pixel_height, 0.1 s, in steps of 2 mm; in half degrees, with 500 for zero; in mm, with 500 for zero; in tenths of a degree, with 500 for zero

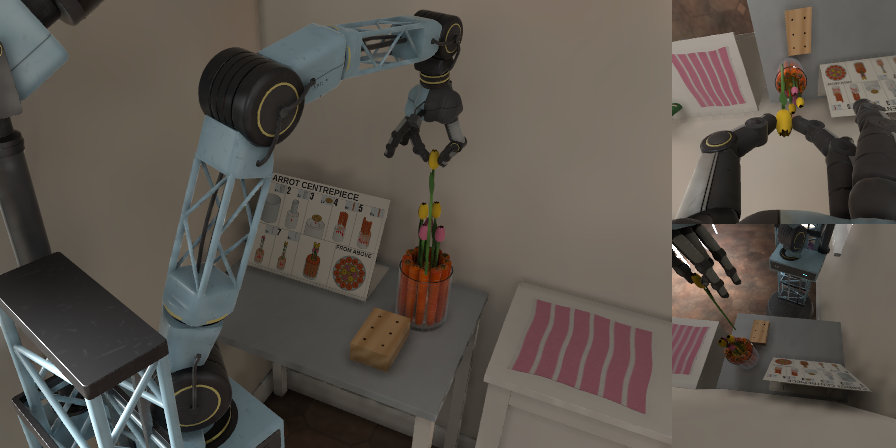R 227 533 1199, 12 98 16, -81 0 59, 17, tips 0 -21 176, 30 98 175, 0 19 178, -30 95 176. Base. Camera 1806, 1 51 86, 100 -2 0

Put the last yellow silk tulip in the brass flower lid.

R444141647500460500485t500508497i500500500m500488496r500500500 B500500500
